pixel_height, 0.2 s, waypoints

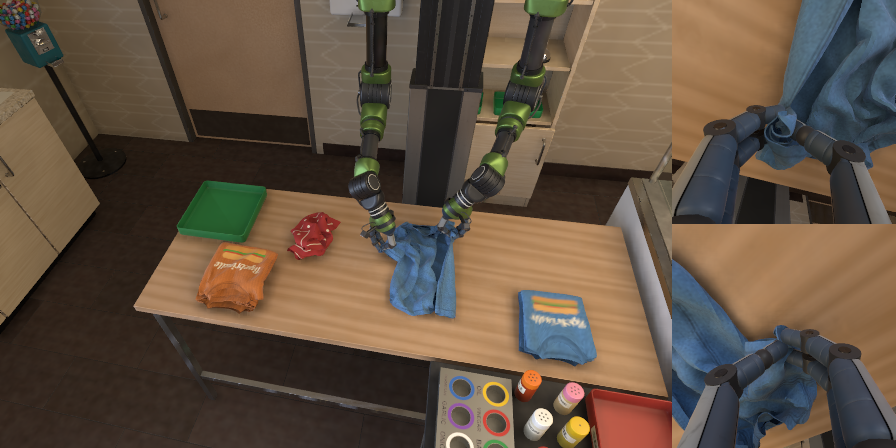R 87 1132 952, 2 100 0, -70 2 71, 0, tips 0 -5 142, 12 5 145, -12 7 145. L 313 1111 975, -1 100 0, -100 -1 -7, 0, tips 0 5 141, 12 -7 144, -12 -7 144. Base. Camera 1190, -4 73 68, 100 6 0

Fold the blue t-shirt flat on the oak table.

R379240066499489496500t500524485i500480489m500479489 L457232086500502504500t500479487i500518491m500520490 B500500500
